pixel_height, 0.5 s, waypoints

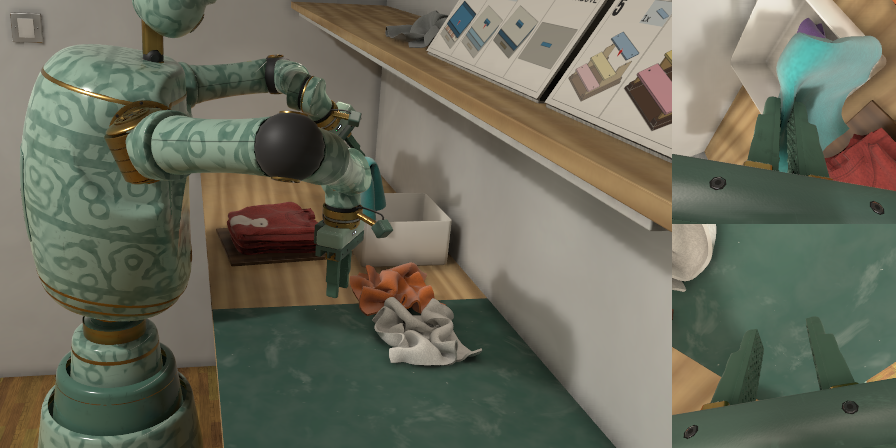R 33 561 1203, -1 100 1, -39 0 -92, 36. L 69 427 1602, 56 72 41, -58 69 -44, 8. Base. Camera 693, 2 35 94, 100 -5 0

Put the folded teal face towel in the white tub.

R337285132 L400142275509549485498 B500500500
